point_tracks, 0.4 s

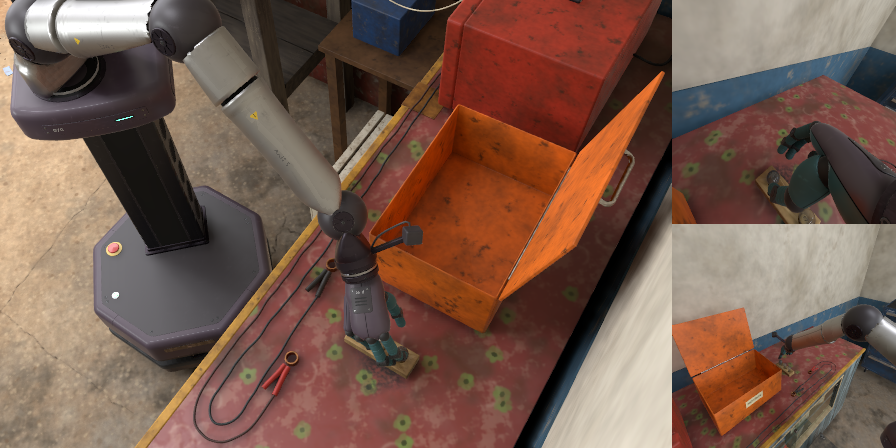R 103 187 1092, 45 51 73, -13 85 -51, 42, tips 15 18 124, 24 75 125, 6 75 125, -10 40 67, -22 39 60. Camera 1137, -5 -52 -85
0: (366.9, 306.3, 1.004)
1: (399.0, 319.4, 1.108)
2: (396.0, 354.7, 1.076)
3: (0.015, 0.018, 0.124)
4: (0.024, 0.075, 0.125)
5: (0.006, 0.075, 0.125)
6: (-0.010, 0.040, 0.067)
7: (-0.022, 0.039, 0.060)

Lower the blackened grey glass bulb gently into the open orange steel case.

0: (367.0, 311.0, 1.018)
1: (398.6, 324.9, 1.121)
2: (395.8, 357.0, 1.092)
3: (0.015, 0.023, 0.124)
4: (0.024, 0.073, 0.125)
5: (0.006, 0.073, 0.125)
6: (-0.010, 0.040, 0.066)
7: (-0.021, 0.039, 0.059)
